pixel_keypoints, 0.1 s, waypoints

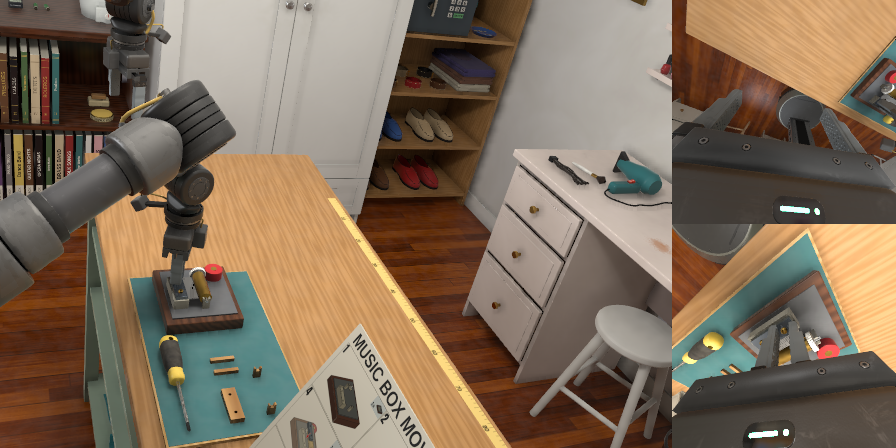R -302 96 1365, -19 84 51, 0 -52 85, 15. L -439 -256 1496, -20 84 51, 58 52 -63, 110. Base. Camera 910, 20 -84 -51

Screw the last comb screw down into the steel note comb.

R347494500342577505342569495 L293233500 B500500500
